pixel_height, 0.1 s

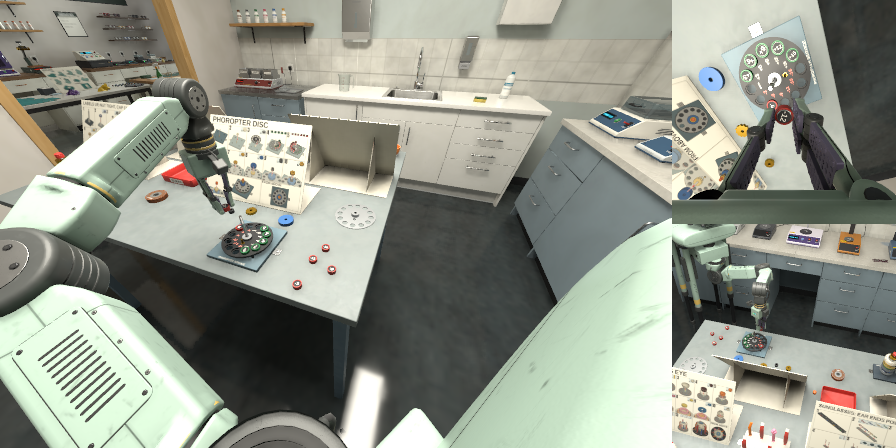R -299 340 491, 0 100 0, -67 0 -74, 22. Base. Head -34 40. Camera 493, 0 64 76, 100 0 0

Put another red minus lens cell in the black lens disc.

R218211129500536500478 B500500500
